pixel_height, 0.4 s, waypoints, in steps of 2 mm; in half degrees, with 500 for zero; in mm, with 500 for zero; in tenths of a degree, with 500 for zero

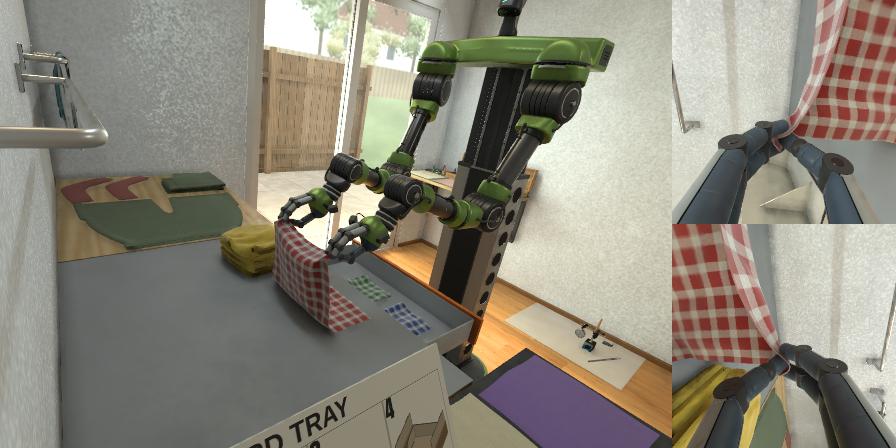R -97 351 907, -77 31 -56, -25 -95 -18, 0, tips 0 -4 145, 12 3 148, -12 2 147. L 40 351 720, -77 31 -56, 25 95 18, 0, tips 0 2 145, 12 -3 147, -12 -5 147. Base. Camera 1382, 4 36 93, 99 -12 0

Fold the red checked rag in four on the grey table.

R277226505505500493500t500532477i500472483m500475485 L325263505505500493500t500470479i500526484m500526484
